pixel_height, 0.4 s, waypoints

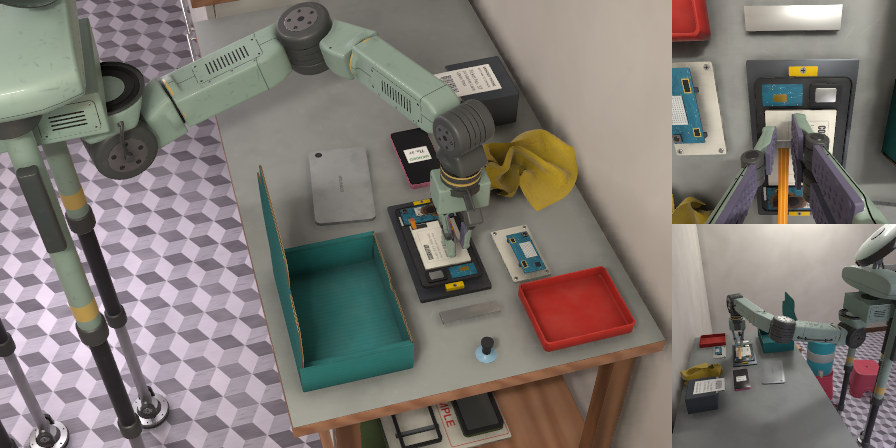R 142 1246 1110, 0 100 0, -98 0 -20, 14. Base. Camera 1303, -3 73 68, 100 5 0

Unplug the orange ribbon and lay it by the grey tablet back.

R415209059501506500497
